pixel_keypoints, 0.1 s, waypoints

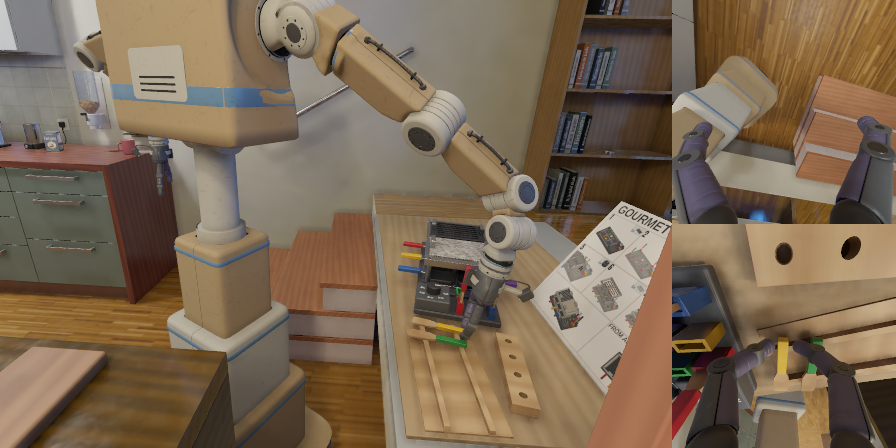R 279 225 770, -21 89 41, -37 32 -87, 20, tips 0 -19 146, 0 18 146. L -591 -127 1240, -3 93 36, -25 -35 90, 126, tips 0 90 136, 0 -90 137. Base. Camera 515, 3 -94 -35

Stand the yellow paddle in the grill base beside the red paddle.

R649589501628651494627662509t500507500i500493500 L325393500334437496326452504t500501499i500500500 B500500500
